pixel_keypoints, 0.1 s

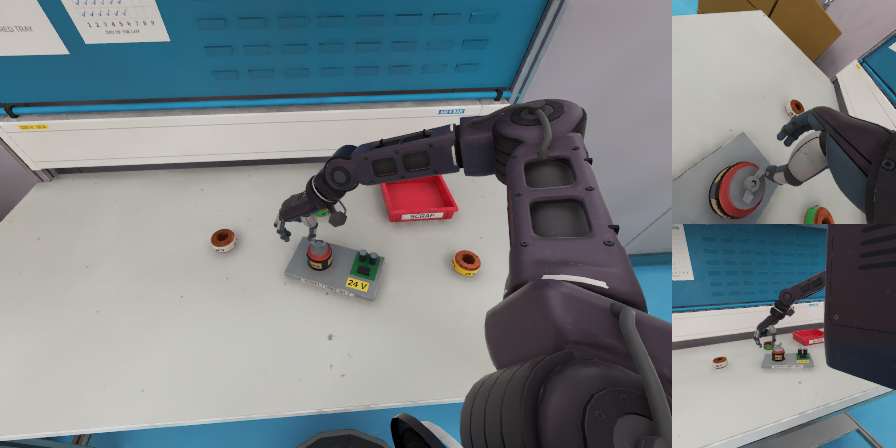R -80 25 620, 0 67 74, -100 -7 7, 36, tips 12 15 105, 20 64 106, 5 64 106, -9 33 55, -18 33 50. Base. Head -28 48. Camera 563, 0 -67 -74

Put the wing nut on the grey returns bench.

R451458492469522493446519493t500500500i500500500m500500500r500500500l500500500 B500500500
